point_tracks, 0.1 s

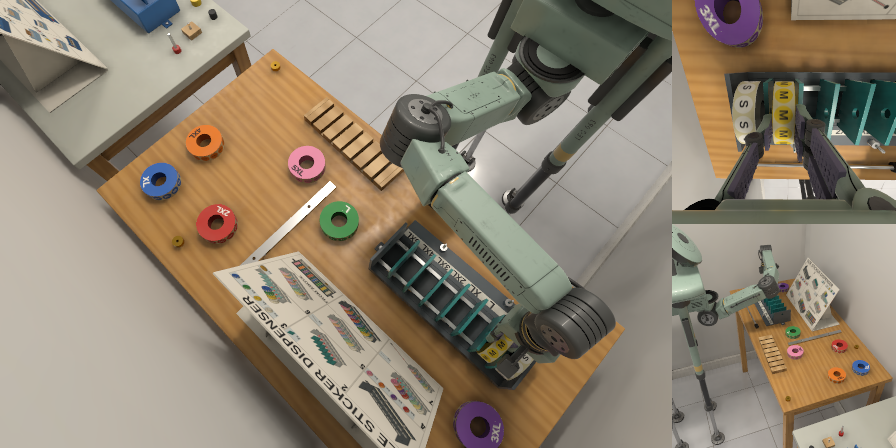R 316 213 759, 3 35 94, -71 -65 27, 24. Base. Camera 904, -3 -34 -94
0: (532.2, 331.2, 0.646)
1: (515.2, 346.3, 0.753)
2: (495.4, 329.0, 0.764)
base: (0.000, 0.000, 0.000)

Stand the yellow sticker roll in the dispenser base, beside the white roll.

0: (532.3, 331.3, 0.646)
1: (517.6, 348.3, 0.751)
2: (493.2, 327.1, 0.766)
